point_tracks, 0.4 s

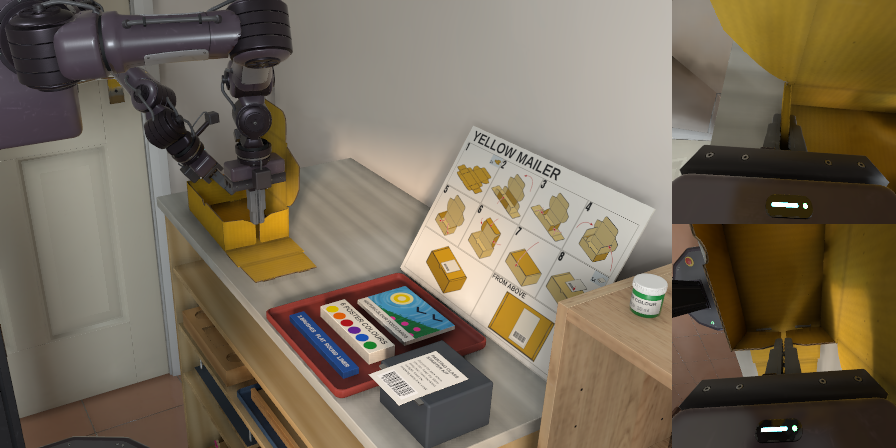R -157 -15 1595, 1 90 44, 88 -21 42, 2. L -239 -82 1795, 56 56 61, 47 39 -79, 9. Base. Camera 748, 0 -90 -44
0: (253.1, 159.4, 1.542)
1: (251.1, 216.8, 1.590)
2: (261.2, 214.5, 1.599)
10: (192.3, 153.6, 1.722)
11: (230.8, 188.5, 1.783)
12: (226.1, 184.0, 1.806)
base: (0.000, 0.000, 0.000)

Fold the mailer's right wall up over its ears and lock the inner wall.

0: (252.8, 162.9, 1.544)
1: (249.3, 220.4, 1.591)
2: (261.8, 217.7, 1.602)
10: (193.2, 160.3, 1.727)
11: (231.4, 194.7, 1.789)
12: (227.2, 190.6, 1.810)
